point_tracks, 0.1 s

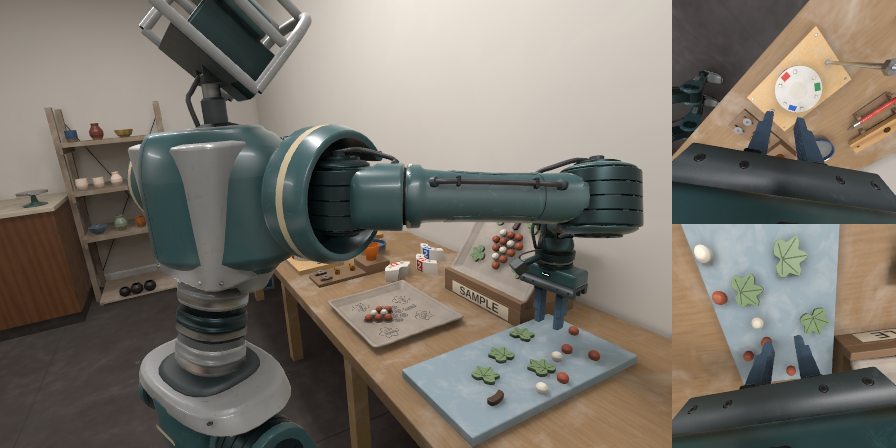R 436 195 812, 7 96 29, -50 -22 84, 29. L -135 -68 1403, 9 96 27, 52 -28 80, 30. Base. Camera 528, -8 -96 -27
0: (552.9, 263.7, 0.778)
1: (559.5, 323.0, 0.792)
2: (536.8, 313.0, 0.833)
10: (292.9, 170.0, 1.371)
11: (301.2, 202.1, 1.423)
12: (292.7, 205.4, 1.383)
base: (0.000, 0.000, 0.000)

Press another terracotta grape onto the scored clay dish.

0: (570.6, 269.6, 0.761)
1: (577.7, 330.0, 0.774)
2: (553.5, 319.6, 0.815)
10: (293.0, 170.2, 1.371)
11: (301.2, 202.2, 1.424)
12: (292.7, 205.6, 1.384)
